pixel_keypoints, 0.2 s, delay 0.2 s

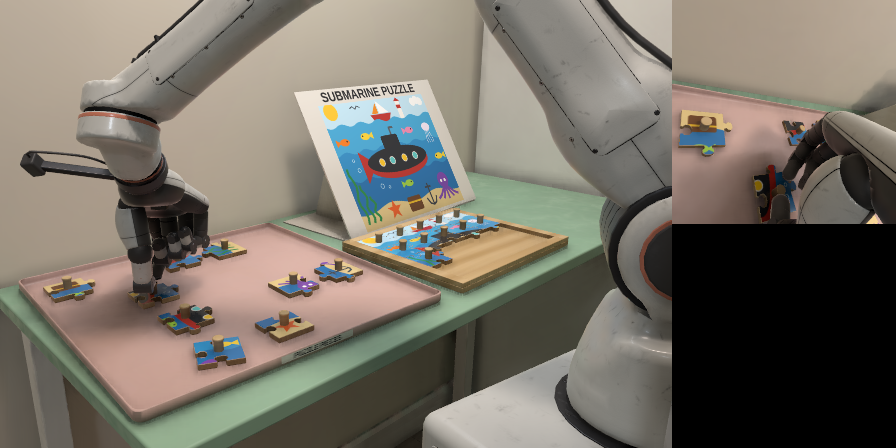R -262 89 893, 0 96 30, 0 -30 96, 10, tips 25 45 154, 25 89 157, 9 61 105, -14 57 94, -30 55 85. Base. Camera 374, -1 -95 -30

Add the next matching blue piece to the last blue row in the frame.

R314480506318604507323593502t500500500i500499500m500501500r500500500l500500500 B500500500
